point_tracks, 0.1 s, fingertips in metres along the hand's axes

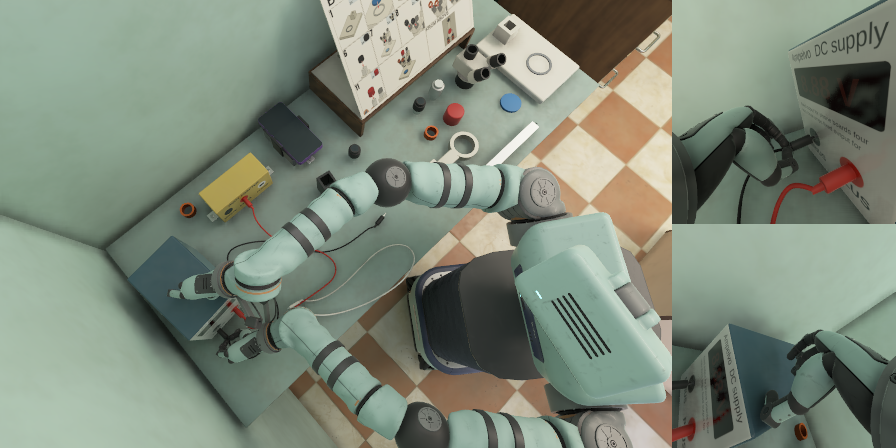R -274 139 767, -30 26 92, -95 -4 -30, 33, tips 13 8 92, 13 71 93, 5 36 63. L -242 260 860, -58 2 82, 62 -64 45, 0, tips 15 -32 90, 16 -45 92, 6 -38 53. Base. Camera 940, 1 -26 -96
0: (196.0, 285.8, 0.657)
1: (211.8, 292.3, 0.775)
2: (183.8, 292.7, 0.759)
3 thumb: (0.013, 0.008, 0.092)
4 index: (0.013, 0.071, 0.093)
5 middle: (0.005, 0.036, 0.063)
10: (247.9, 353.2, 0.762)
11: (230.2, 335.7, 0.864)
12: (223.5, 342.7, 0.855)
13 thumb: (0.015, -0.032, 0.090)
14 index: (0.016, -0.045, 0.092)
15 middle: (0.006, -0.038, 0.053)
base: (0.000, 0.000, 0.000)

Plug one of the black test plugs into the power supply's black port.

0: (197.5, 286.2, 0.663)
1: (213.2, 292.6, 0.781)
2: (185.1, 293.0, 0.766)
4 index: (0.013, 0.070, 0.093)
10: (247.0, 352.6, 0.762)
11: (229.4, 335.2, 0.864)
12: (222.7, 342.2, 0.855)
13 thumb: (0.015, -0.036, 0.089)
14 index: (0.017, -0.040, 0.089)
